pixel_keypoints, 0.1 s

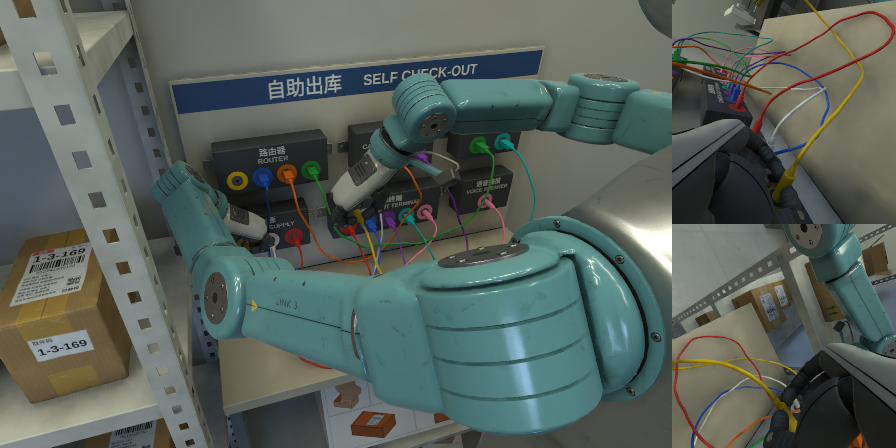R 39 -7 703, 8 50 86, -93 35 -11, 1, tips 18 36 106, 18 58 108, 7 45 63. L -181 56 854, -18 55 81, -96 7 -26, 4, tips 19 -33 105, 18 -61 107, 7 -45 69. Base. Camera 625, -2 -84 -54

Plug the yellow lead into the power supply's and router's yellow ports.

R519429500527490500517495501t501504498i501496498m500500501 L411490501401540499419538502t498508502i499492501m500500505 B500500500
